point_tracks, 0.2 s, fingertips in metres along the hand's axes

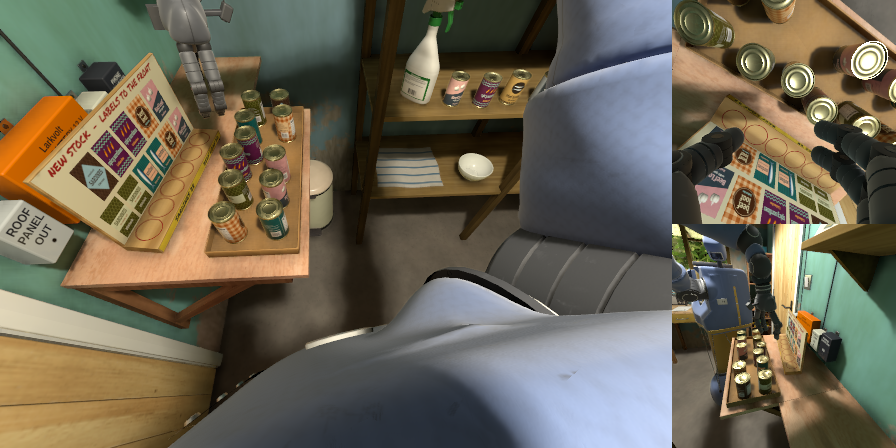R -276 -271 544, -12 60 79, 50 73 -47, 74, tips 0 -55 177, 15 41 178, -15 41 178. Base. Camera 500, 0 -54 -84
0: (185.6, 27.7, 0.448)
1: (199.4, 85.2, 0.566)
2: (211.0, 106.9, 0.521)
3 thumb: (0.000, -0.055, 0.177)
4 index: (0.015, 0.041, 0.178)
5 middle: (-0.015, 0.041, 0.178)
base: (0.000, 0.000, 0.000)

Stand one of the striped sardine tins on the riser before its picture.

0: (206.5, 31.4, 0.488)
1: (210.4, 89.0, 0.593)
2: (231.5, 102.5, 0.564)
3 thumb: (0.000, -0.044, 0.177)
4 index: (0.015, 0.037, 0.178)
5 middle: (-0.015, 0.037, 0.178)
